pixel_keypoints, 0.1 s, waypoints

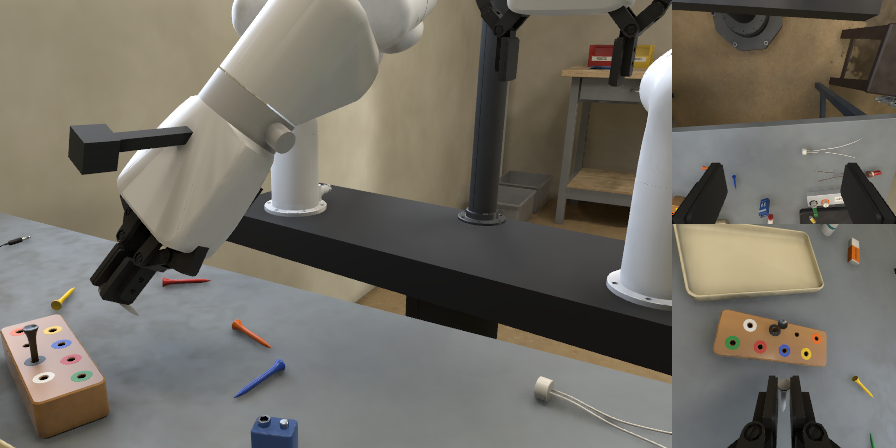R -172 38 480, -62 78 9, -63 -56 54, 10. L 203 -140 527, 0 95 30, 82 18 -55, 89. Camera 273, 0 -95 -31

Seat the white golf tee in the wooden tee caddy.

R385450474250588405248570409 L739098499787271499663266499
